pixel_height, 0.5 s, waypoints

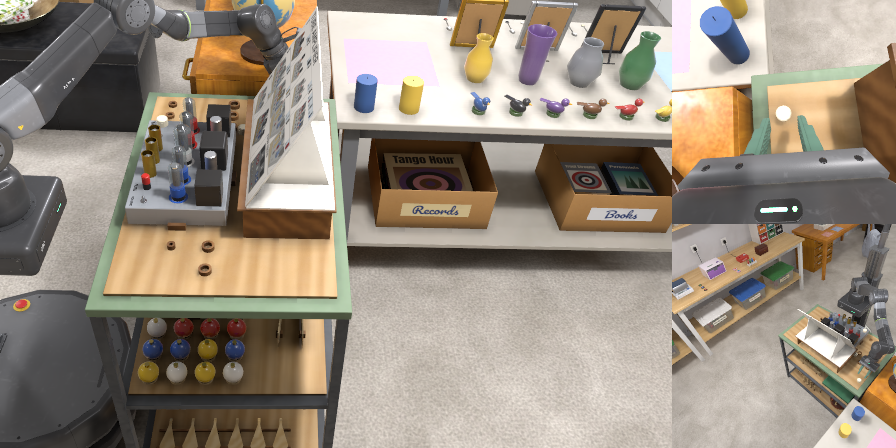R -37 996 1624, 49 87 2, 5 -1 -100, 38. Base. Camera 1068, 5 68 73, 100 -7 0

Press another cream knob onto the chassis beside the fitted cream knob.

R297090060501500499500
